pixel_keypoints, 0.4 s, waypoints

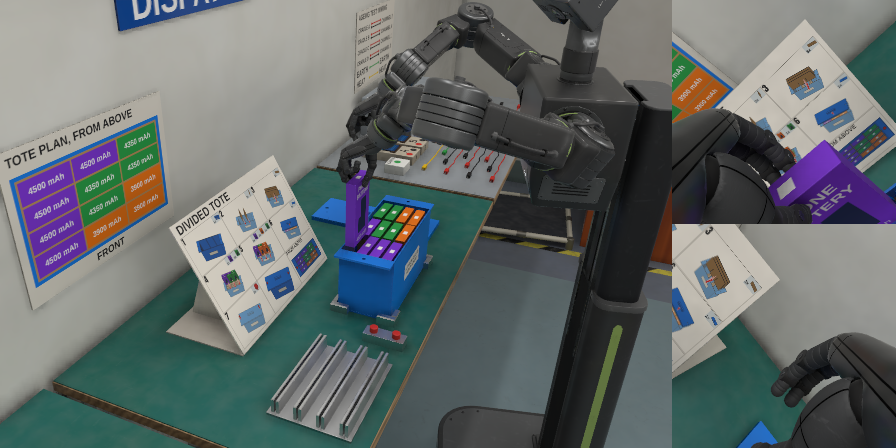R 73 -216 1556, -2 88 47, -99 -9 13, 36, tips 13 14 105, 19 63 106, 5 64 105, -8 34 55, -18 32 50. L 46 -91 1316, -2 88 47, 92 20 -35, 17, tips 13 -25 104, 20 -54 105, 5 -54 105, -8 -34 51, -17 -32 46. Base. Camera 839, 2 -88 -47

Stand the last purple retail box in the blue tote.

R530300500540371500515369500t500500500i500500500m500500500l501500499 L522407528525485529515481525t502482494i499510497m500509496r500500500l500500500 B500500500
